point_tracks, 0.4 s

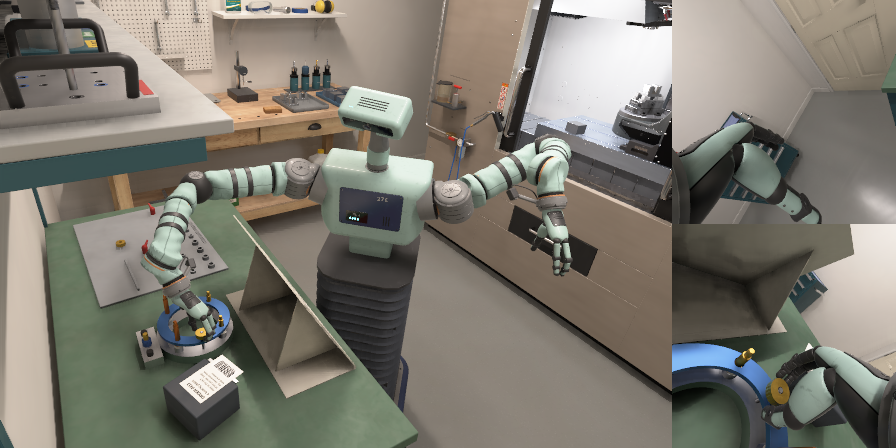R -329 263 1116, -4 87 50, 81 33 -50, 36, tips 12 15 104, 20 64 105, 5 64 105. L 486 81 1060, -5 86 50, -19 -50 84, 81, tips 13 10 103, 18 -89 104, 3 -90 105. Base. Camera 882, 5 -86 -50
0: (194.9, 291.8, 1.057)
1: (192.8, 325.7, 1.130)
2: (208.0, 335.9, 1.102)
3: (0.012, 0.015, 0.104)
4: (0.020, 0.064, 0.105)
5: (0.005, 0.064, 0.105)
10: (560.0, 212.7, 1.000)
11: (532.8, 246.3, 1.103)
12: (558.1, 270.8, 1.018)
13: (0.013, 0.010, 0.103)
14: (0.018, -0.089, 0.104)
15: (0.003, -0.090, 0.105)
base: (0.000, 0.000, 0.000)

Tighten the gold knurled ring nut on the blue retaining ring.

0: (194.8, 292.0, 1.057)
1: (194.1, 326.6, 1.128)
2: (206.6, 335.1, 1.105)
3: (0.013, 0.020, 0.104)
4: (0.020, 0.059, 0.105)
5: (0.005, 0.059, 0.105)
10: (560.0, 212.8, 1.000)
11: (532.8, 246.4, 1.102)
12: (558.1, 270.9, 1.017)
